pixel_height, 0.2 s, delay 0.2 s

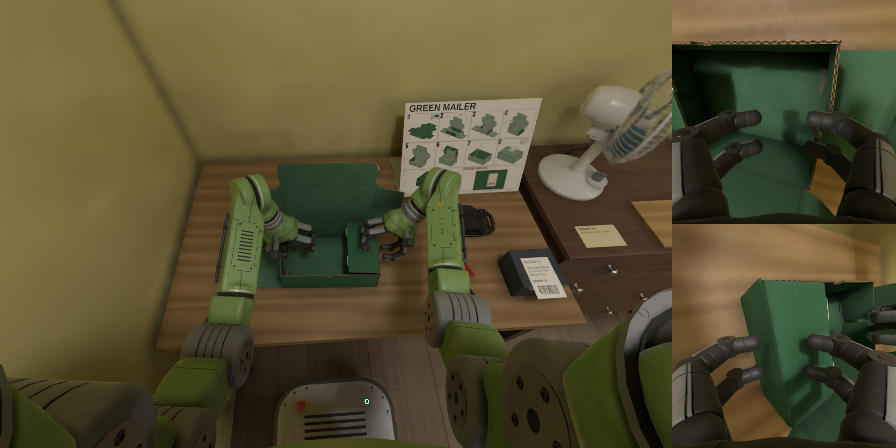R 102 724 390, -56 79 -23, -83 -54 14, 45, tips 18 -31 131, 18 30 131, -18 29 130, -18 -31 131. L -109 727 394, 28 96 1, -96 28 -3, 44, tips 19 30 131, 18 -30 131, -18 -31 131, -18 31 131. Base. Camera 807, 0 84 55, 100 0 0

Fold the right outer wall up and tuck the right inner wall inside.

R367251068515496479499t500500501i500499500m500502502r500501499 L297250071499499497503t499502502i500500500m500500500r500504502 B500500500
